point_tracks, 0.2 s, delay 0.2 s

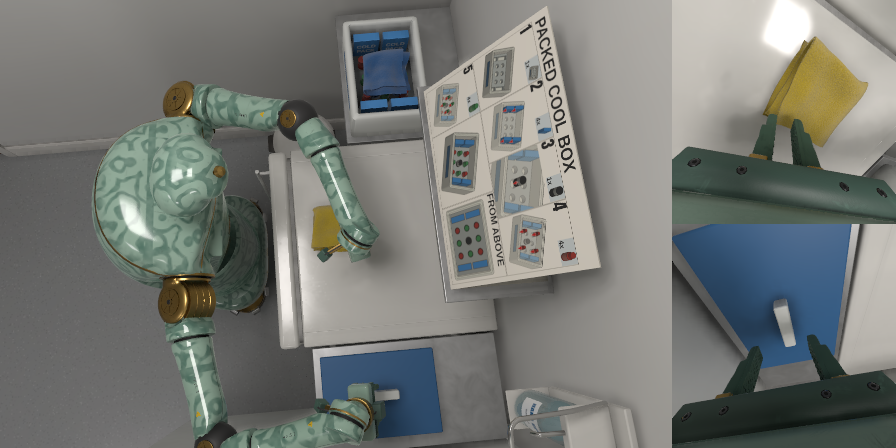R 91 417 1100, 34 17 92, -9 -97 22, 60. L 39 41 1231, -4 9 100, -30 -95 7, 20. Base. Camera 1277, 0 -21 -98
0: (358.8, 412.1, 0.989)
1: (375.9, 420.2, 1.091)
2: (372.2, 384.0, 1.108)
10: (353.9, 236.1, 1.112)
11: (347.8, 231.5, 1.233)
12: (352.5, 246.2, 1.230)
base: (0.000, 0.000, 0.000)

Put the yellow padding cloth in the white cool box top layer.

0: (358.8, 412.0, 0.989)
1: (376.0, 420.2, 1.091)
2: (372.2, 384.0, 1.109)
10: (352.1, 232.5, 1.111)
11: (340.7, 224.3, 1.232)
12: (355.3, 248.8, 1.227)
